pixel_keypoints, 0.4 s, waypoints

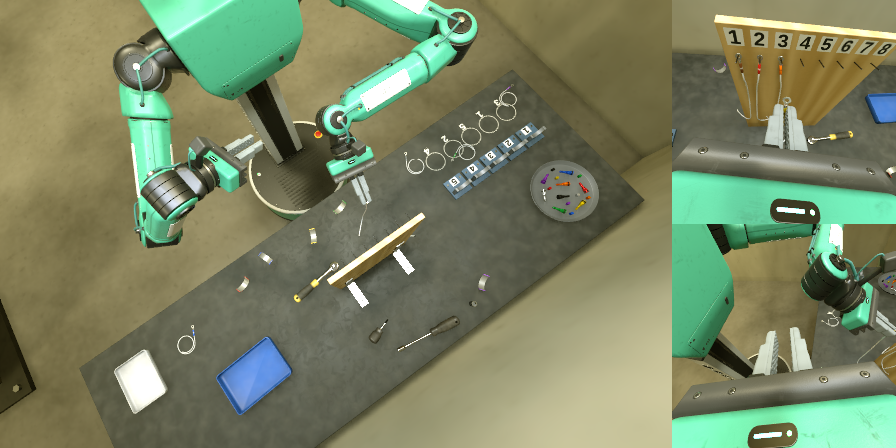R -180 -173 704, 57 -58 58, 80 57 -20, 16. L 75 -66 835, 39 84 37, -90 43 -2, 4. Base. Camera 1183, -8 -22 -97

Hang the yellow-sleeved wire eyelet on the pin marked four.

R373420500410373500423386500 L510437509525501504530497504 B500500500
